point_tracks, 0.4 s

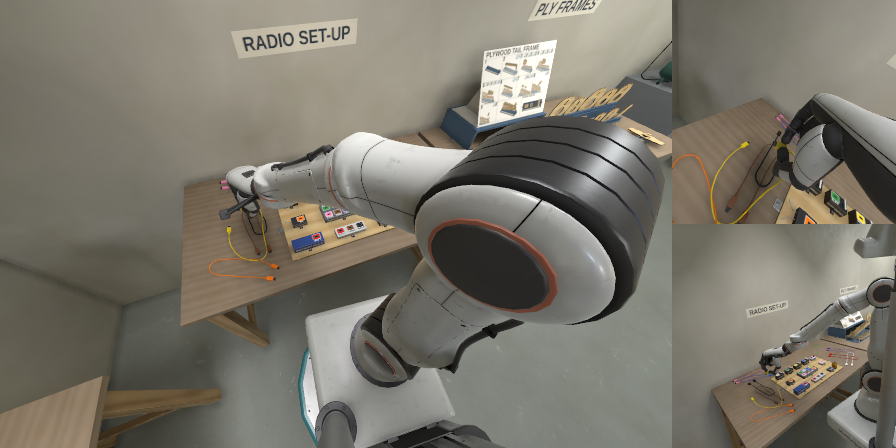R -289 -54 707, -28 47 83, -59 -77 24, 0, tips 24 51 155, 26 81 157, 9 64 89, -14 61 79, -31 59 72. Base. Camera 714, 0 -59 -81
0: (240.9, 182.0, 0.607)
1: (245.0, 208.2, 0.705)
2: (241.9, 203.4, 0.709)
3: (0.024, 0.051, 0.155)
4: (0.026, 0.081, 0.157)
5: (0.009, 0.064, 0.089)
6: (-0.014, 0.061, 0.079)
7: (-0.031, 0.059, 0.072)
base: (0.000, 0.000, 0.000)

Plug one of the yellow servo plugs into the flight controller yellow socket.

0: (253.7, 180.6, 0.623)
1: (257.5, 208.5, 0.717)
2: (252.6, 205.1, 0.720)
3: (0.026, 0.060, 0.151)
4: (0.027, 0.073, 0.153)
6: (-0.015, 0.060, 0.079)
7: (-0.030, 0.059, 0.072)
